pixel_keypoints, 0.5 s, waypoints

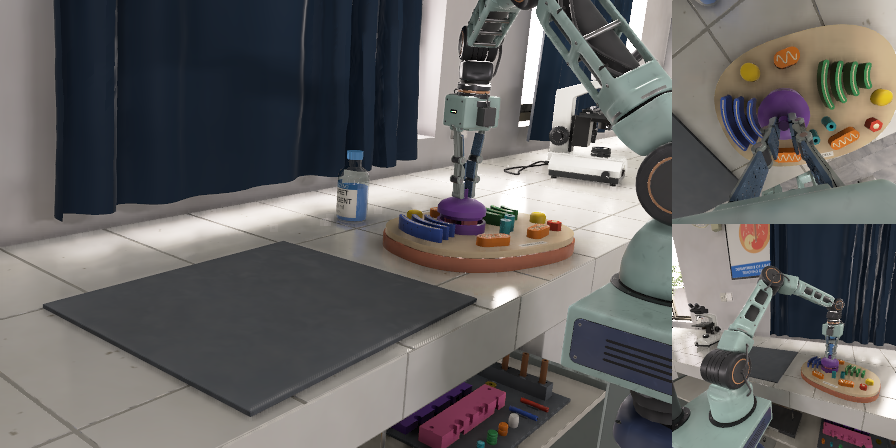R 258 -74 1415, -5 97 25, 84 -10 54, 17. Base. Camera 400, 5 -97 -25

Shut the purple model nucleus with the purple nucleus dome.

R632363501621452503631451500 B500500500
